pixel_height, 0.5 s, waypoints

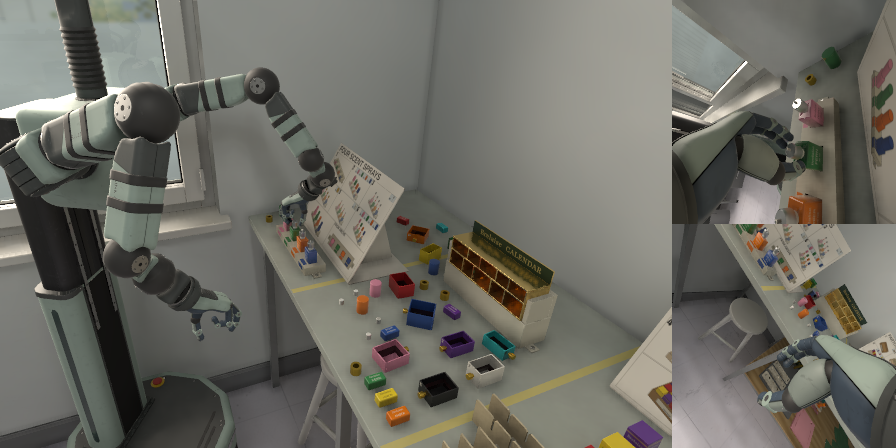R -230 609 704, 0 100 -1, 82 1 57, 48, tips 13 9 105, 20 69 105, 6 70 105, -8 33 55. L -113 623 1220, 0 100 0, 92 1 -40, 28, tips 12 -19 104, 20 -60 106, 5 -59 105, -8 -34 55. Base. Camera 708, 1 46 89, 100 -2 0

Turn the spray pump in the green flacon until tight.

R215329100500500500501t500500500i500499500m500500500r500500500 L294220086500502500491t500495500i499507499m500504500r500500500 B500500500
